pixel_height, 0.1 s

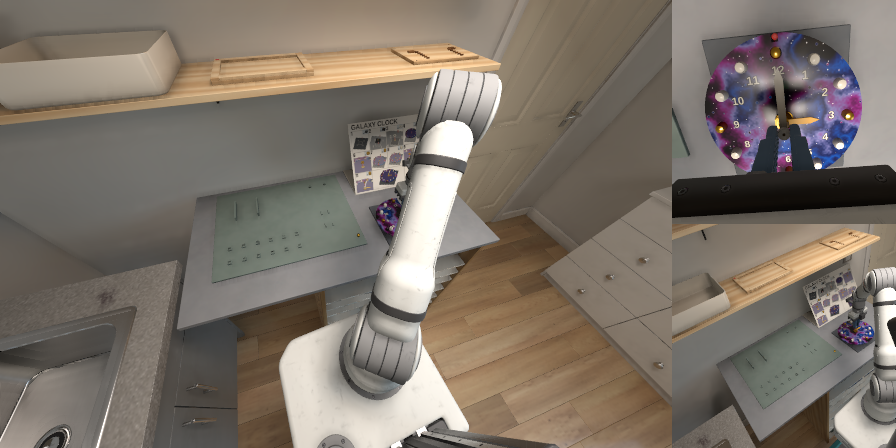R 271 619 607, 1 100 1, 96 -1 27, 13. Base. Head -21 50. Camera 705, 0 76 65, 100 0 0

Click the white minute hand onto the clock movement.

R405207081500499500487 B500500500
